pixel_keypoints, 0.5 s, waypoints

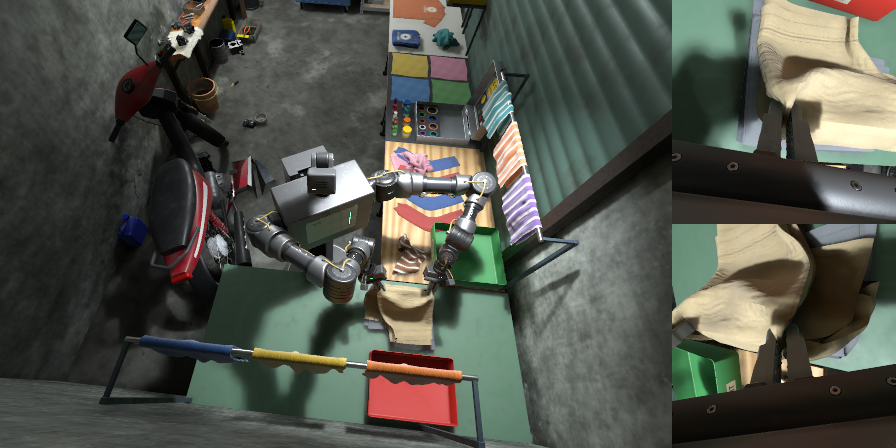R 196 276 1361, 48 68 55, -87 32 37, 8. L 402 293 1357, -20 84 50, -98 -21 -3, 7. Base. Camera 2278, 2 -48 -88

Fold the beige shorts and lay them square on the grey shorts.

R537574442549605436546607432 L610575443594612434603614434 B500500500
